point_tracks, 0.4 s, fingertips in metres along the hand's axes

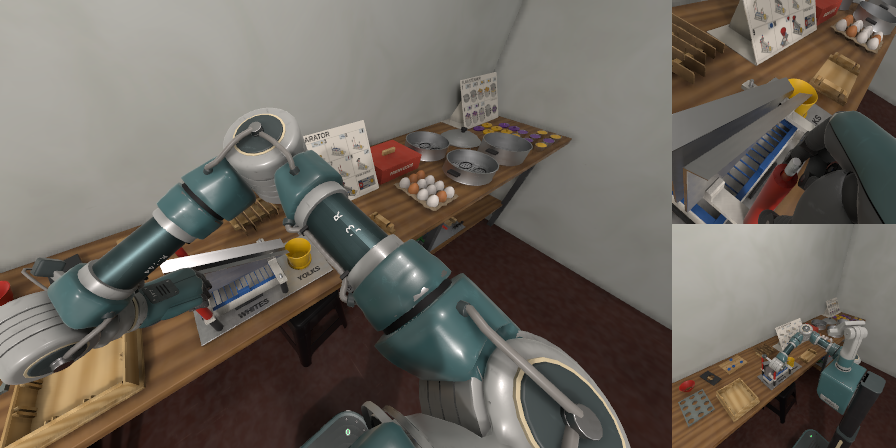R -303 152 466, -20 51 83, 66 -56 50, 19, tips 15 24 124, 15 69 125, 6 45 79, -10 40 66, -21 40 59. Base. Head -35 45. Camera 627, 0 -70 -71
0: (164.3, 278.5, 0.366)
1: (179.8, 302.9, 0.456)
2: (198.1, 289.5, 0.476)
3 thumb: (0.015, 0.024, 0.124)
4 index: (0.015, 0.069, 0.125)
5 middle: (0.006, 0.045, 0.079)
6 ring: (-0.010, 0.040, 0.066)
7 little: (-0.021, 0.040, 0.059)
base: (0.000, 0.000, 0.000)
head: (-0.611, 0.786)

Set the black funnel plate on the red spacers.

0: (149.2, 266.3, 0.331)
1: (169.7, 295.3, 0.422)
2: (189.5, 281.4, 0.441)
3 thumb: (0.015, 0.023, 0.124)
5 middle: (0.006, 0.044, 0.075)
7 little: (-0.021, 0.039, 0.059)
